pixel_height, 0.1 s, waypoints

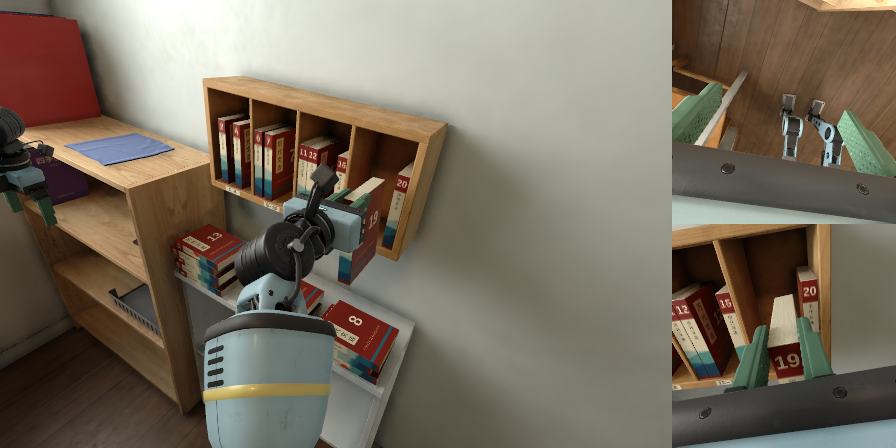R 59 236 475, 49 1 87, 87 -8 -49, 26. L -679 463 670, 0 100 0, 93 0 -36, 110. Base. Camera 685, 6 52 85, 99 -12 0

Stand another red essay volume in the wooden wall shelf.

R357188467506501507474 L032213222 B500500500
